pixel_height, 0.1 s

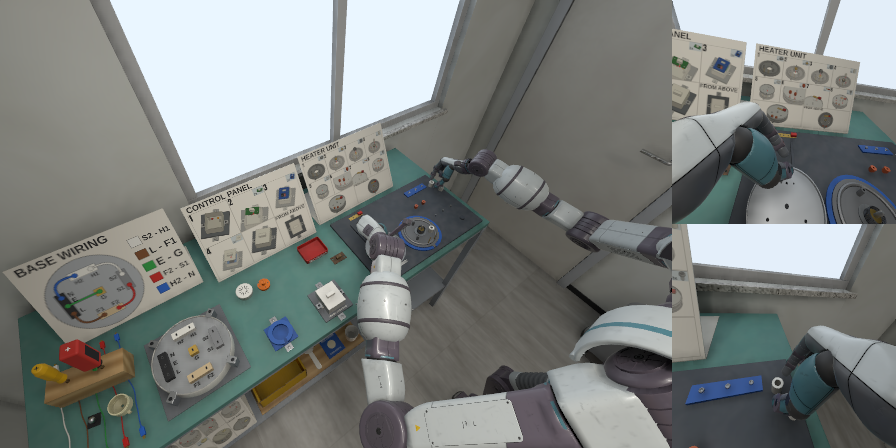R 497 990 1073, -38 93 -4, -10 0 100, 21, tips 22 29 153, 22 87 155, 9 54 93. L 188 905 712, 42 76 49, 76 0 -64, 2, tips 21 -42 153, 24 -74 155, 9 -54 92. Base. Camera 1034, 3 78 63, 100 -3 0

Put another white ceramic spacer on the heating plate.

R432181035500500500501t500500500i500500499m500499500 L377228129t500500500i500500500m500500500 B500500500
